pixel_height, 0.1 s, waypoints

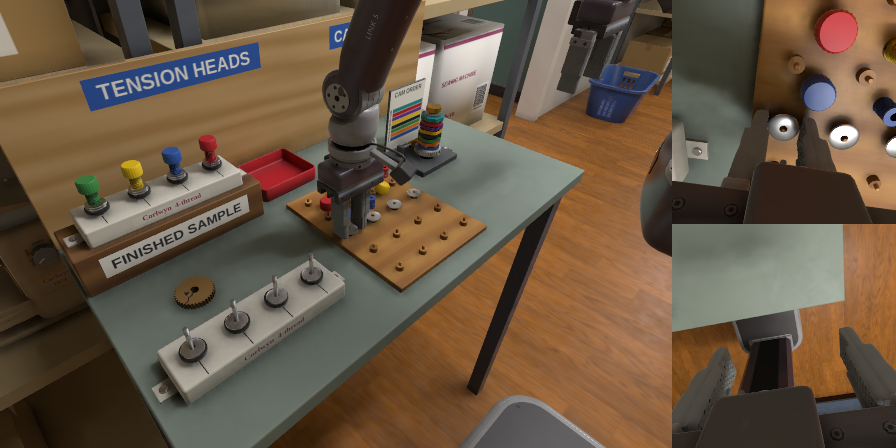R 423 243 717, 0 100 0, 74 0 67, 94. L 26 424 536, 1 100 0, 75 0 66, 28. Base. Camera 454, 0 62 78, 100 -1 0

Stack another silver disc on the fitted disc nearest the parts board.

R580076211500500500500 L349223031500500500491 B500500500
